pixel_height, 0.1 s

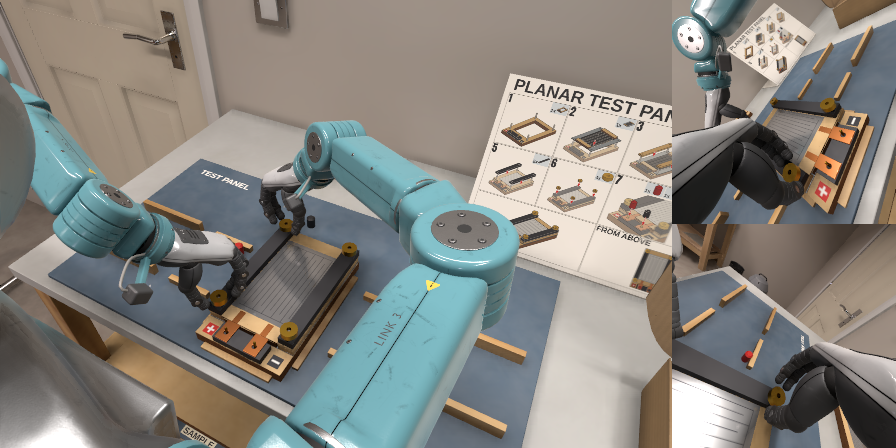R -86 544 610, -1 100 0, -71 0 70, 32, tips 15 23 124, 24 70 125, 6 71 125. L -173 543 448, 0 100 0, -79 1 -61, 32, tips 16 -23 124, 24 -71 125, 6 -71 125. Base. Camera 614, 0 67 74, 100 0 0

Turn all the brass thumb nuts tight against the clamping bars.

R285222068500496500501t500500500i500500500m500500500 L218294068500497500499t500500500i500500500m501500500 B500500500
